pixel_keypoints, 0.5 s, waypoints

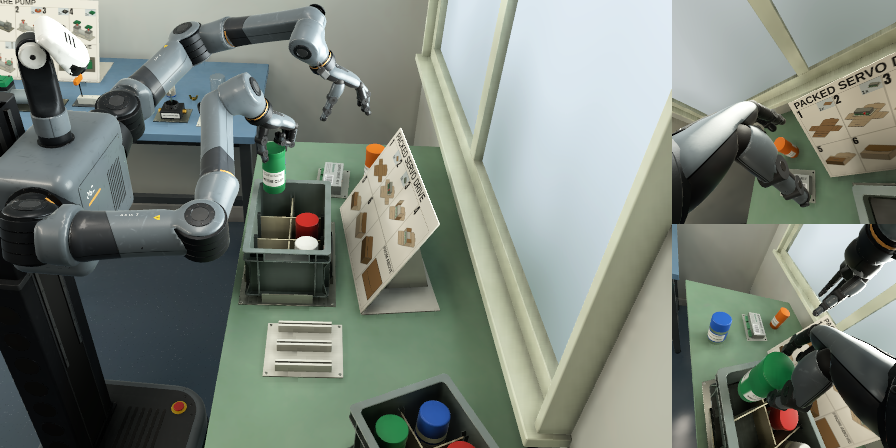R -145 -175 1479, -5 78 62, 73 -40 56, 32, tips 17 13 124, 26 79 125, 6 45 63, -14 43 57. L 24 -284 1551, -5 79 62, -90 23 -37, 96, tips 17 13 122, 29 -106 123, 6 -107 125, -18 -107 121. Base. Camera 1894, 4 -79 -61

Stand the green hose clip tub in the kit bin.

R439372534433438536445430529t504526495i498474494m500500500r500500500 L511266500 B500500500
